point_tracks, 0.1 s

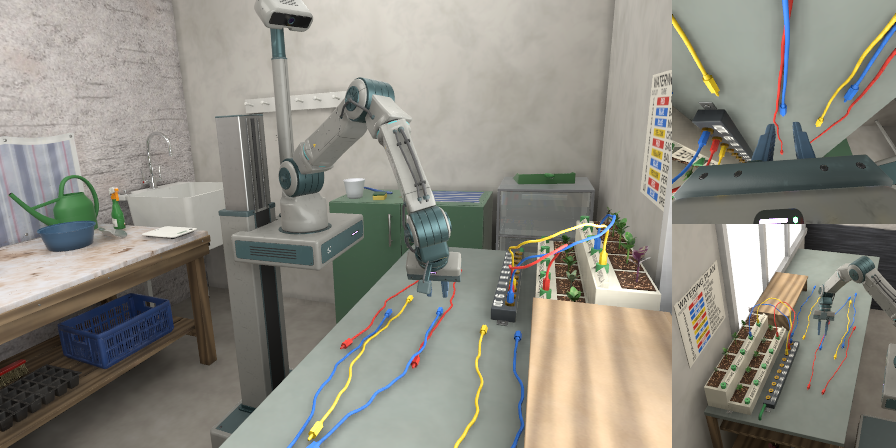R 232 154 1006, 24 66 71, -95 -1 32, 24. Base. Camera 472, -6 -97 -23
0: (431.9, 258.4, 0.920)
1: (446.1, 290.4, 0.998)
2: (426.3, 289.3, 1.013)
base: (0.000, 0.000, 0.000)

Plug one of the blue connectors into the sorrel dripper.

0: (430.5, 273.3, 0.923)
1: (446.0, 301.1, 1.005)
2: (426.5, 299.0, 1.021)
